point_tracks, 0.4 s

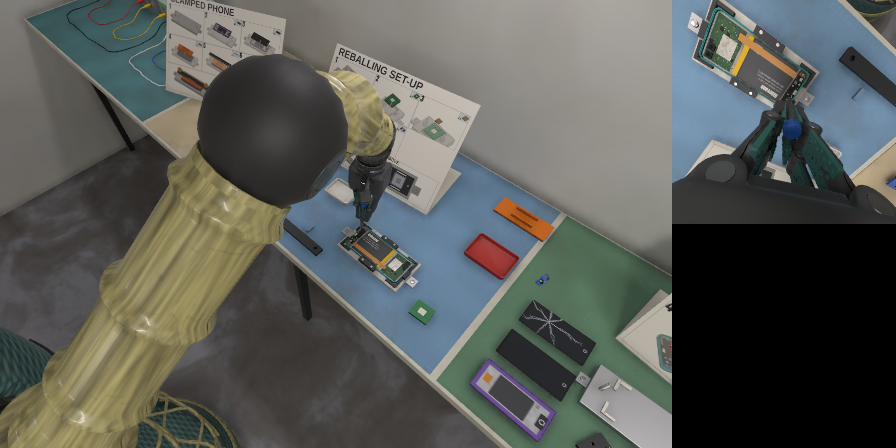R 73 -37 961, 0 59 81, -89 -37 27, 8. Base. Camera 856, -1 -58 -81
0: (368.8, 172.9, 0.864)
1: (370.9, 209.6, 0.957)
2: (360.2, 205.3, 0.965)
base: (0.000, 0.000, 0.000)

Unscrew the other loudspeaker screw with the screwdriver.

0: (365.4, 172.7, 0.866)
1: (367.8, 207.9, 0.962)
2: (357.2, 206.5, 0.964)
